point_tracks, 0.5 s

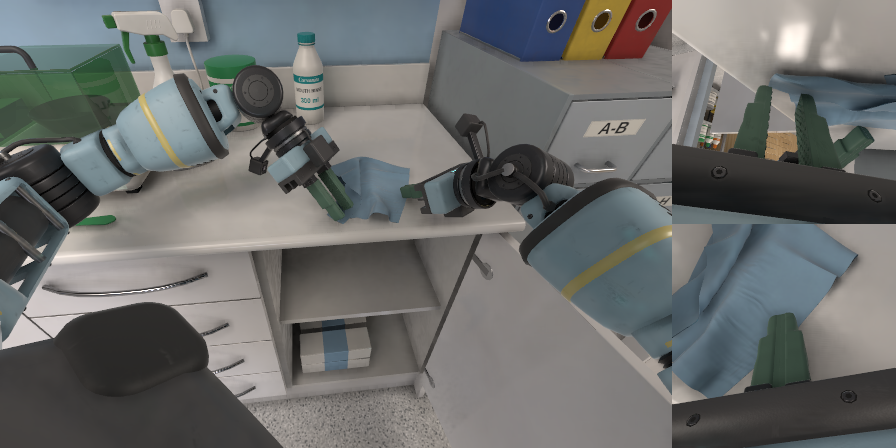R 131 -59 554, -49 -2 87, 81 -38 45, 0. L 8 -27 509, 58 77 27, 49 -60 64, 21. Head 39 41. Camera 1206, 0 -75 -66
0: (465.7, 184.4, 0.449)
1: (404.1, 192.1, 0.549)
2: (411.9, 188.3, 0.558)
10: (294.9, 145.8, 0.476)
11: (345.4, 199.7, 0.522)
12: (333.6, 213.6, 0.496)
head: (0.680, 0.719)

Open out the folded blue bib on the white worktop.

0: (465.4, 186.7, 0.453)
1: (404.6, 194.6, 0.553)
2: (412.3, 190.9, 0.562)
10: (295.6, 150.9, 0.483)
11: (344.0, 205.3, 0.526)
12: (335.2, 215.8, 0.506)
head: (0.678, 0.719)
